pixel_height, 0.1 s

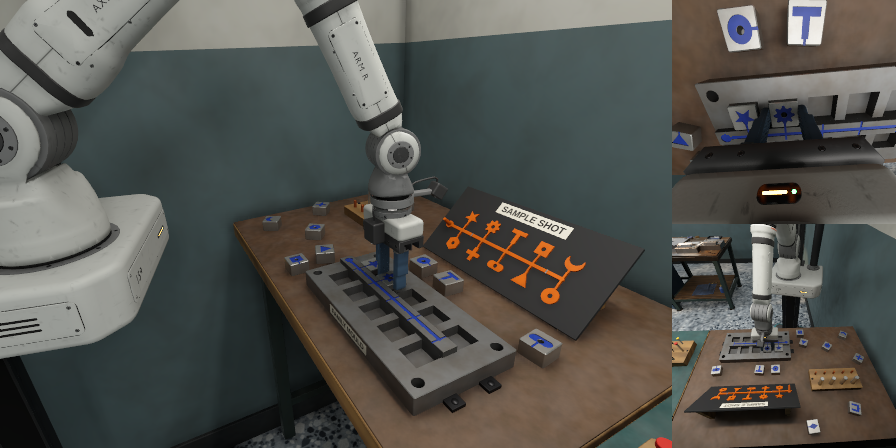R 82 357 588, 1 100 0, 44 0 -90, 39. Base. Camera 400, -2 40 92, 100 4 0

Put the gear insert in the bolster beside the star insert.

R390274044500500500510 B500500500
